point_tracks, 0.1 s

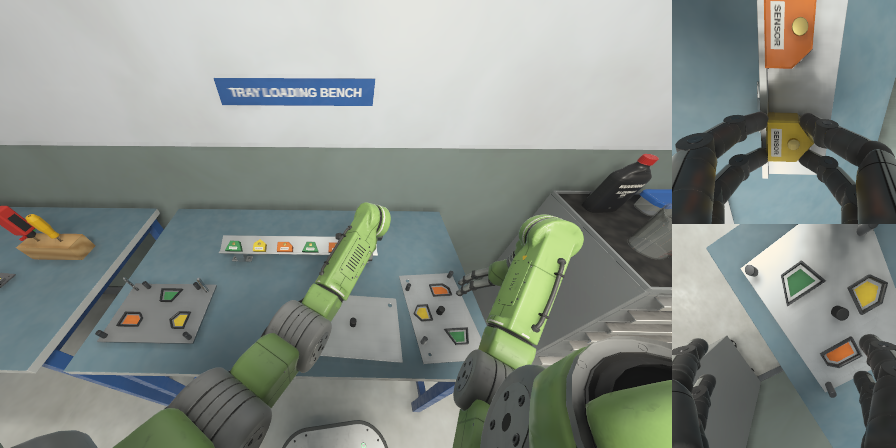R 417 202 651, 0 70 71, -88 -34 33, 126, tips 18 -74 147, 18 74 147, -18 74 147, -18 -74 147. L 90 82 835, 1 36 93, 2 -93 36, 26, tips 19 20 146, 18 -21 146, -18 -21 146, -18 21 146. Base. Camera 744, 0 -70 -71
0: (512.5, 273.1, 0.565)
1: (519.8, 310.1, 0.627)
2: (460.6, 286.2, 0.675)
3: (0.018, -0.074, 0.147)
4: (0.018, 0.074, 0.147)
5: (-0.018, 0.074, 0.147)
6: (-0.018, -0.074, 0.147)
10: (364.8, 235.7, 0.724)
11: (360.9, 240.3, 0.844)
12: (361.2, 253.1, 0.827)
13: (0.019, 0.020, 0.146)
14: (0.018, -0.021, 0.146)
15: (-0.018, -0.021, 0.146)
16: (-0.018, 0.021, 0.146)
base: (0.000, 0.000, 0.000)

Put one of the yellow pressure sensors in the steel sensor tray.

0: (512.4, 273.1, 0.565)
1: (519.8, 310.0, 0.627)
2: (460.6, 286.2, 0.675)
10: (365.0, 234.1, 0.719)
11: (361.1, 241.1, 0.836)
12: (361.3, 249.5, 0.825)
13: (0.018, 0.005, 0.141)
14: (0.018, 0.001, 0.138)
15: (-0.018, 0.001, 0.138)
16: (-0.018, -0.002, 0.138)
